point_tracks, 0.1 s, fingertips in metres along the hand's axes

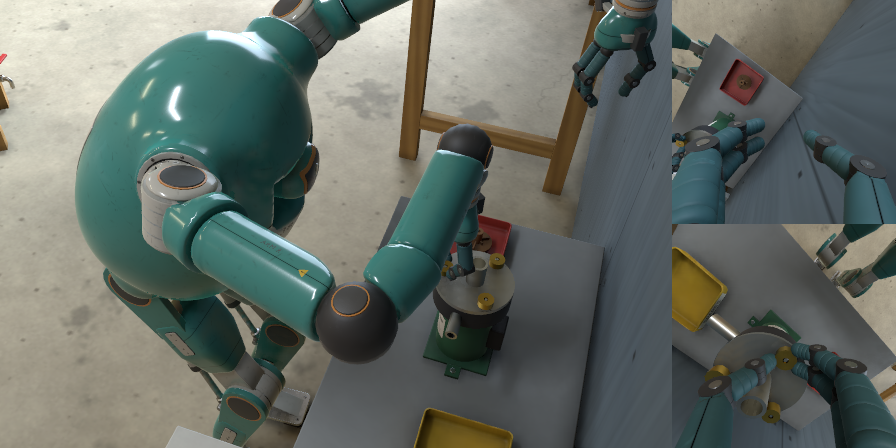R 173 63 1193, 0 69 73, -44 -65 62, 14, tips 0 -16 145, 12 16 146, -12 15 147. L 426 -209 1200, 1 68 74, 97 -18 15, 42, tips 0 30 145, 12 -29 147, -12 -29 147. Base. Camera 1098, 1 -69 -73
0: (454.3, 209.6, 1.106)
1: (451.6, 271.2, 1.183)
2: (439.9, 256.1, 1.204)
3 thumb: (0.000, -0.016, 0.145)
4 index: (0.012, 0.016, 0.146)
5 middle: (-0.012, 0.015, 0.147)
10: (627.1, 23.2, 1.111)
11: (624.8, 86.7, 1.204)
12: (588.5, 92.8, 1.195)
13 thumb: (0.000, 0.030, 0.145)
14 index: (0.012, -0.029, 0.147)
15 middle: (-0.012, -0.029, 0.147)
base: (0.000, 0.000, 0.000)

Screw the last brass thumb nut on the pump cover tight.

0: (453.7, 209.6, 1.107)
1: (447.3, 268.4, 1.187)
2: (442.9, 258.9, 1.200)
3 thumb: (0.000, 0.009, 0.132)
4 index: (0.012, -0.002, 0.138)
5 middle: (-0.012, -0.005, 0.137)
10: (627.0, 23.3, 1.111)
11: (624.8, 86.8, 1.204)
12: (588.2, 92.9, 1.195)
14 index: (0.012, -0.029, 0.146)
15 middle: (-0.012, -0.030, 0.146)
